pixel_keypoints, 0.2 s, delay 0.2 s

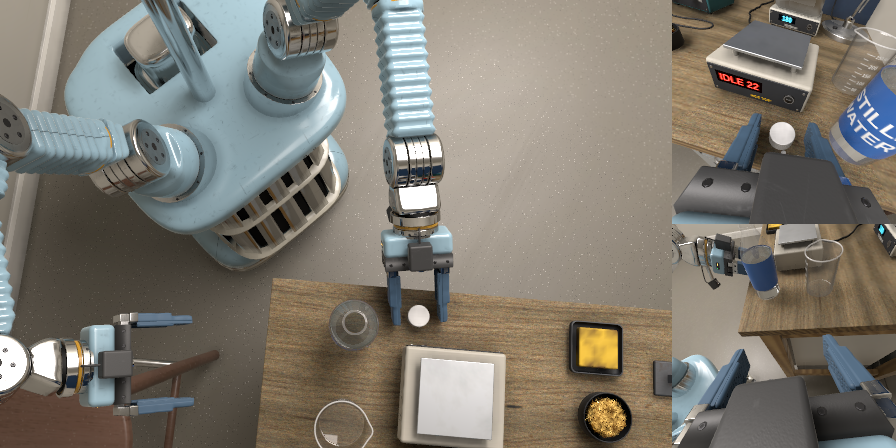R -204 180 878, 82 6 57, 6 98 -20, 94. L 120 129 969, 7 97 25, -100 7 -1, 56. Camera 998, 0 -20 -98

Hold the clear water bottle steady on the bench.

R252710500 L578513501569632502593630501
